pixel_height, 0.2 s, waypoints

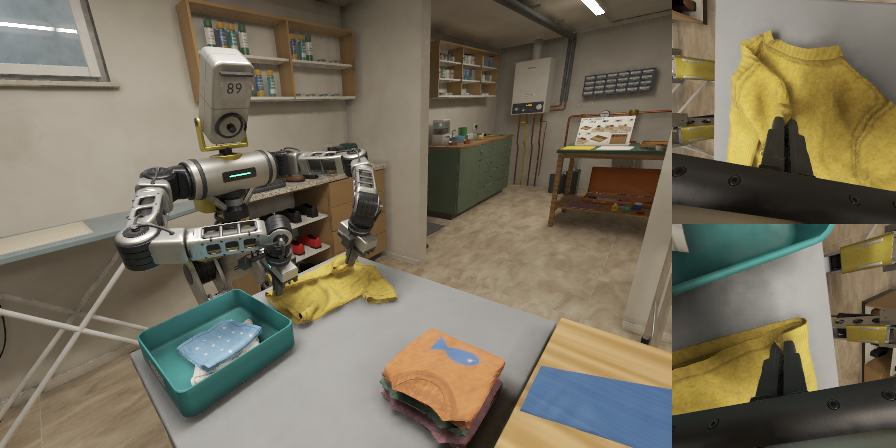R -191 426 747, -19 93 32, -62 -37 69, 2. L 13 403 850, -24 92 31, 61 39 -69, 3. Base. Camera 460, -2 31 95, 100 7 0

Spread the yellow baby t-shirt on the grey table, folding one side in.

R278294023506500505498 L354270027503502506497 B500500500
